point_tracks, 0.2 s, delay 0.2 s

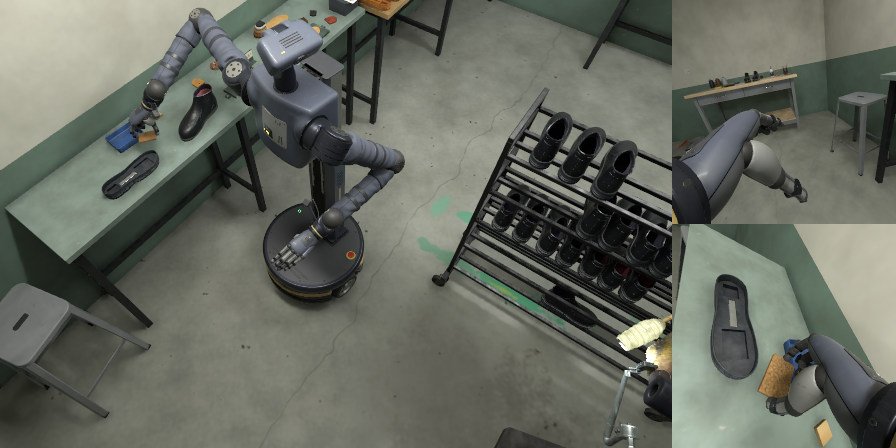R -769 -362 1803, -1 53 85, -96 23 -15, 43, tips 15 7 124, 15 85 125, 6 45 65, -10 42 57, -22 41 52. L -190 108 1602, -64 47 61, 42 -44 79, 96, tips 15 12 123, 21 -106 124, 4 -106 125, -13 -107 122, -28 -104 102. Base. Camera 2283, -1 -53 -85
0: (134.3, 111.7, 1.702)
1: (153.4, 132.2, 1.808)
2: (137.3, 135.3, 1.798)
3: (0.015, 0.007, 0.124)
4: (0.015, 0.085, 0.125)
5: (0.006, 0.045, 0.065)
6: (-0.010, 0.042, 0.057)
7: (-0.022, 0.041, 0.052)
10: (302.1, 237.9, 1.529)
11: (290.3, 245.2, 1.648)
12: (273.6, 261.1, 1.556)
13: (0.015, 0.012, 0.123)
14: (0.021, -0.106, 0.124)
15: (0.004, -0.106, 0.125)
16: (-0.013, -0.107, 0.122)
17: (-0.028, -0.104, 0.102)
base: (0.000, 0.000, 0.000)

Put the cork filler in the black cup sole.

0: (128.8, 126.4, 1.675)
1: (145.7, 145.3, 1.784)
2: (134.7, 151.2, 1.767)
3: (0.016, 0.015, 0.124)
4: (0.015, 0.078, 0.125)
7: (-0.022, 0.042, 0.052)
10: (302.0, 238.0, 1.529)
11: (290.2, 245.2, 1.647)
12: (273.5, 261.2, 1.556)
